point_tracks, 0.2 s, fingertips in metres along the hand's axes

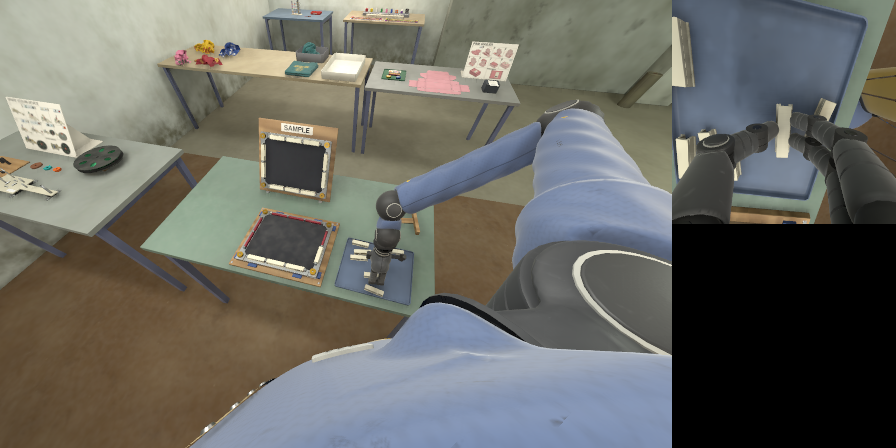R 156 200 891, -1 63 78, -14 77 -62, 12, tips 0 -18 176, 15 16 178, -15 17 178. Base. Camera 873, 0 -60 -80
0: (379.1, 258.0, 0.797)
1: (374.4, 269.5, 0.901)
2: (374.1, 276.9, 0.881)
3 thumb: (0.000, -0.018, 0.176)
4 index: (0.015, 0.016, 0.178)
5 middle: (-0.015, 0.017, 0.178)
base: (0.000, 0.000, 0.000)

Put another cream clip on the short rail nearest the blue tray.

0: (372.6, 248.5, 0.786)
1: (368.3, 262.7, 0.886)
2: (368.9, 267.3, 0.874)
3 thumb: (0.000, -0.008, 0.172)
4 index: (0.015, 0.008, 0.175)
5 middle: (-0.015, 0.009, 0.176)
